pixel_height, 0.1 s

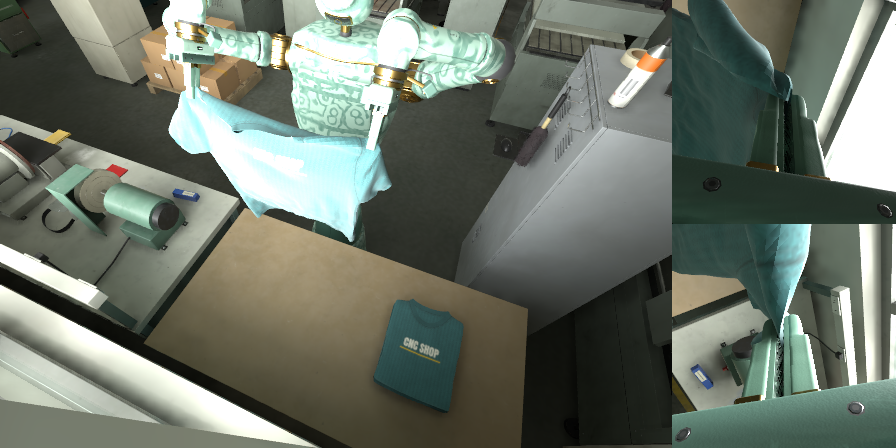R -357 462 737, -18 89 -43, -34 -46 -82, 3. L 90 460 552, -18 89 -42, -33 -46 -82, 3. Base. Camera 1283, 2 81 58, 100 -2 0

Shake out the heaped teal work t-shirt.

R211105754518500493501 L375151757517500493497 B500500500
